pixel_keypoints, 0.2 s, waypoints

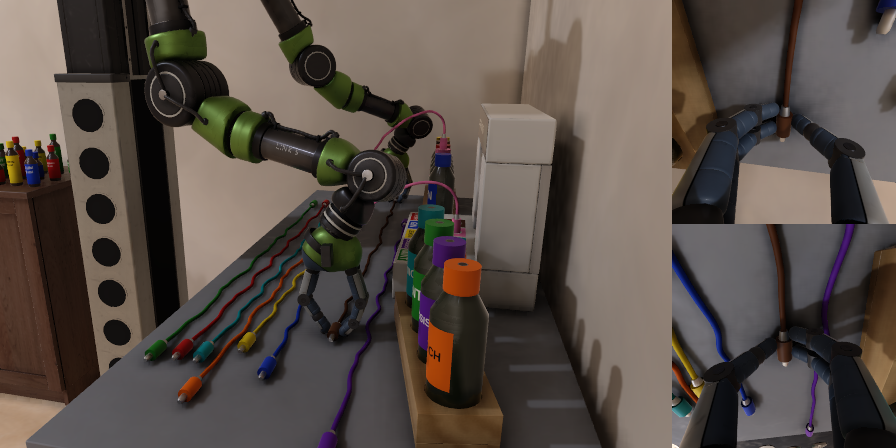R -1 152 797, 4 98 18, 98 -1 -19, 13, tips 0 -16 146, 12 14 147, -12 15 147. L 180 -82 1570, 9 92 37, -97 0 23, 14, tips 0 16 146, 12 -14 147, -12 -15 147. Base. Camera 396, 0 -96 -29

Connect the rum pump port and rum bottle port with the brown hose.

R496536502493649500506650503t500503499i500498500m500497499 L556403500556460499562460501t500494497i500505497m500504497 B500500500
